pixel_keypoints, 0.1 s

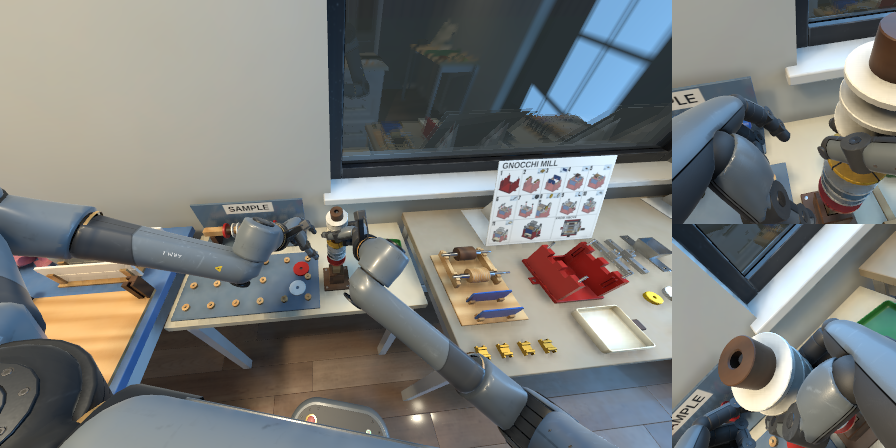R -12 18 609, -82 -2 57, 55 -30 78, 6, tips 13 22 123, 23 42 120, 6 46 64, -14 42 57. L -68 54 640, 50 55 67, 23 67 -71, 49, tips 17 -1 123, 28 -91 125, 6 -44 75, -13 -40 67. Head 8 47. Camera 715, 0 -68 -73

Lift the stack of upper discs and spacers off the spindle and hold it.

R534513506493512511496508500t504523494i499487492m500499500r500500500 L448492499477542494474513504t500500500i500500500m500500500r500500500
